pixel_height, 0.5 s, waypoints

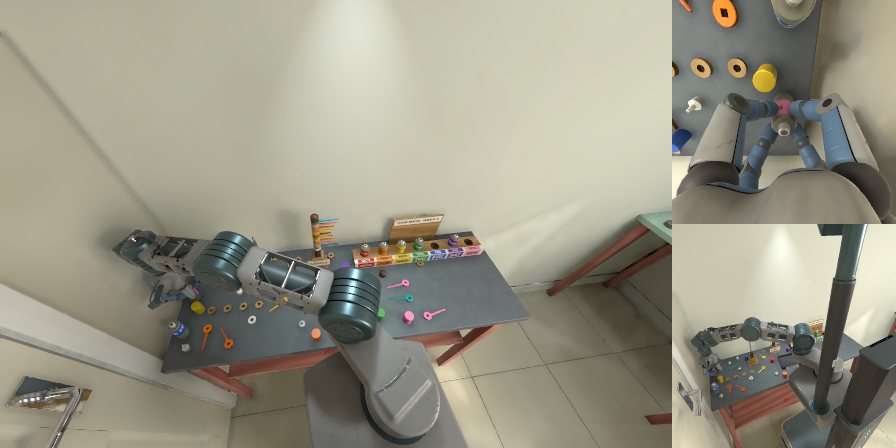R -492 726 373, -1 100 8, -79 -6 61, 27, tips 0 -23 157, 23 0 157, 0 23 157, -23 0 157. Base. Camera 788, 0 73 68, 100 0 0

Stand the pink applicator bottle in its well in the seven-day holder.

R185284101500500500485t500508496i487500494m500486494r514500494 B500500500
